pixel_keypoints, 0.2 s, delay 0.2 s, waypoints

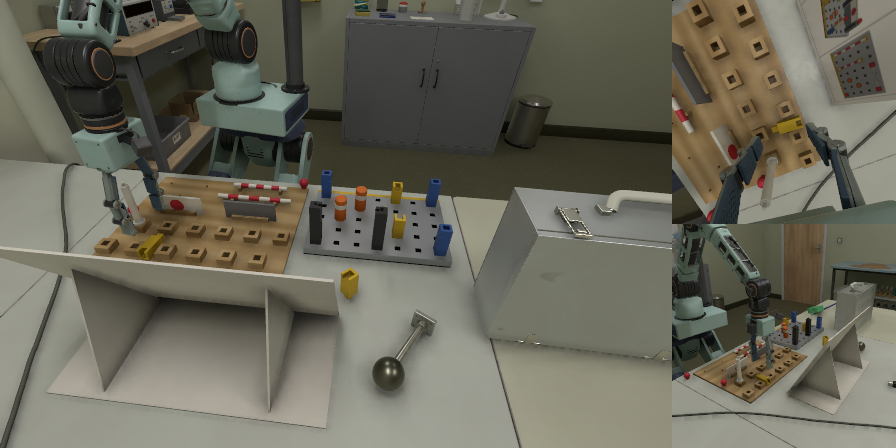R -387 -22 692, -3 78 63, -25 60 -76, 76. Base. Camera 533, 3 -78 -63

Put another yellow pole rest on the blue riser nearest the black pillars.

R286416514322473512291516512 B500499500
